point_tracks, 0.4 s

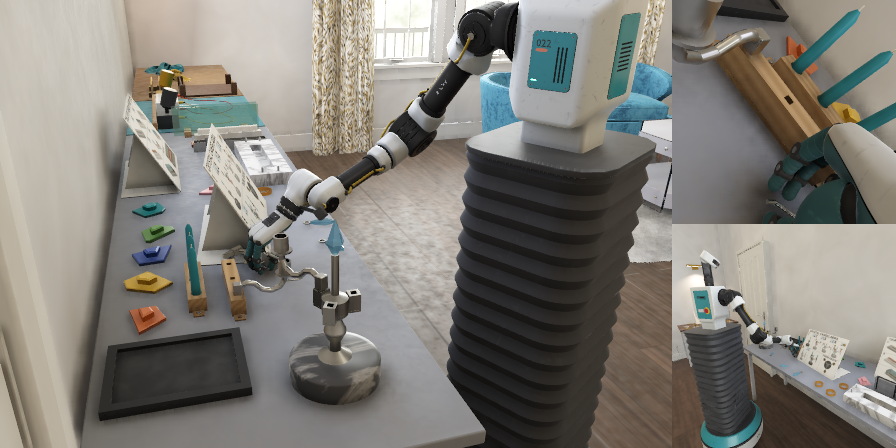R -175 105 1445, -13 90 41, -81 14 -57, 16, tips 15 31 125, 24 62 126, 6 63 125, -10 40 66, -22 39 60. Base. Camera 697, 0 -92 -40
0: (267.9, 221.7, 1.396)
1: (270.2, 264.5, 1.455)
2: (257.3, 267.2, 1.435)
3: (0.015, 0.031, 0.125)
4: (0.024, 0.062, 0.126)
5: (0.006, 0.063, 0.125)
6: (-0.010, 0.040, 0.066)
7: (-0.022, 0.039, 0.060)
base: (0.000, 0.000, 0.000)

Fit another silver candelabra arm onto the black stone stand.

0: (267.9, 221.7, 1.396)
1: (267.3, 265.1, 1.451)
2: (260.2, 266.5, 1.439)
3: (0.015, 0.041, 0.125)
4: (0.024, 0.052, 0.126)
5: (0.006, 0.054, 0.125)
7: (-0.021, 0.039, 0.059)
